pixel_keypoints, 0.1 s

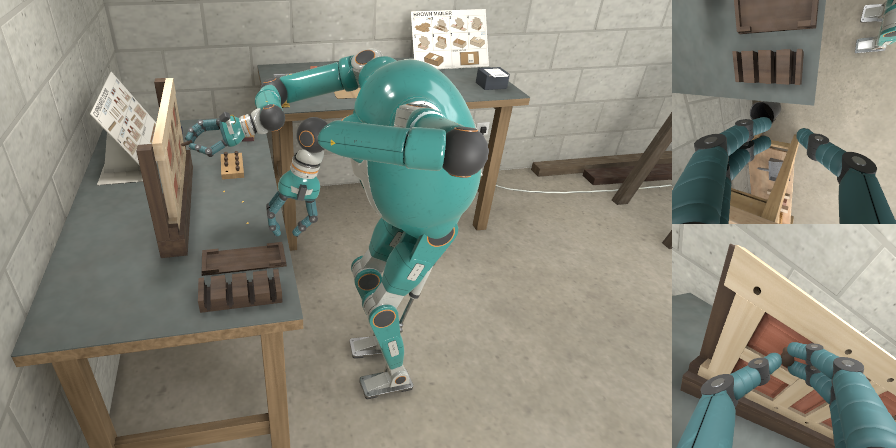R -402 -228 1461, -95 30 -1, -29 -91 30, 5, tips 0 -11 143, 12 12 145, -12 11 145. L -110 10 1180, -28 82 50, 94 15 29, 27, tips 0 23 146, 12 -22 147, -12 -22 147. Base. Camera 1703, 1 -82 -57

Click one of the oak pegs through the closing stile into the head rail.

R396364478353378470352371470t500503499i500497499m500498500 L464438500462508501440503499t500501500i500500500m500500500 B500500500
